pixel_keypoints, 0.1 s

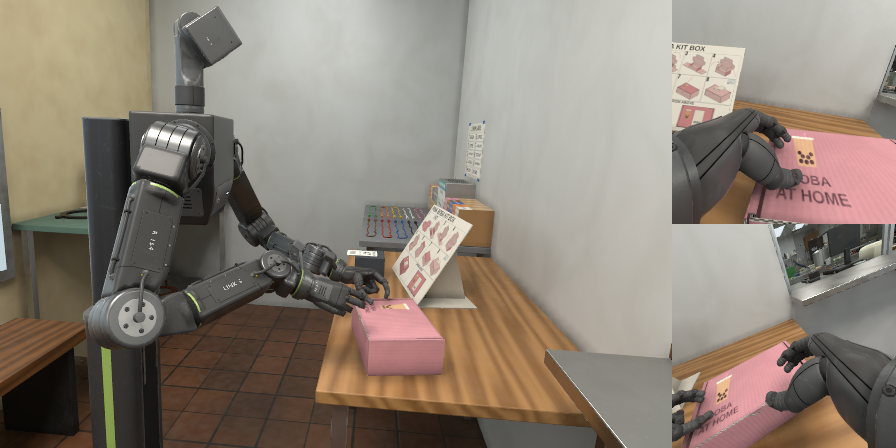R 34 167 1017, 49 38 78, 80 15 -58, 35, tips 12 15 104, 20 63 105, 5 63 106, -8 34 55, -18 32 50. L 111 191 1196, 49 74 -46, -85 29 -44, 37, tips 12 -14 104, 20 -64 105, 5 -63 105, -8 -34 56, -18 -33 50. Base. Camera 503, 4 -98 -19

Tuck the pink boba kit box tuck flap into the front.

R487588490506606489525614492t500500500i500501500m500500500r500500500l500500500 L517557499531617499551602502t498502500i501500500m500500500r500500500l501500500 B500500500
